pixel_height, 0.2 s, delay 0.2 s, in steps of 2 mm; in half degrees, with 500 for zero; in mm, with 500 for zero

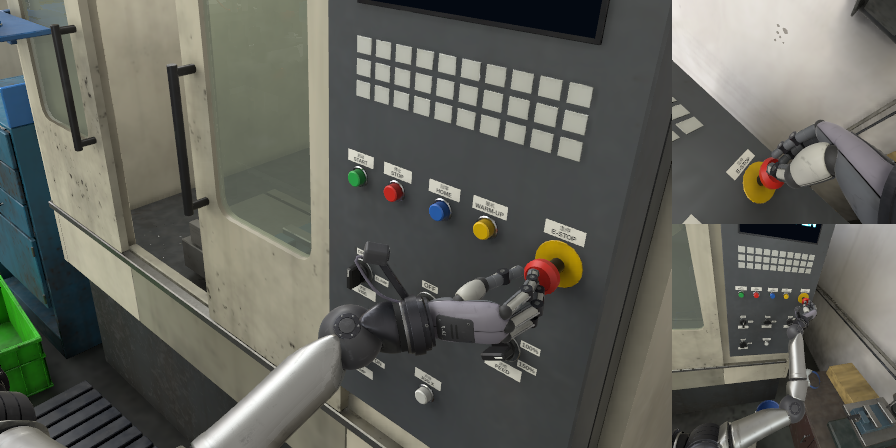R 207 395 613, 73 -21 65, 66 -4 -75, 6, tips 13 30 105, 18 49 105, 3 49 105, -11 50 103. Camera 1777, 0 47 88, 100 0 0

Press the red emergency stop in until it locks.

R535266691500502502500t500500500i500500499m500500500r500500500
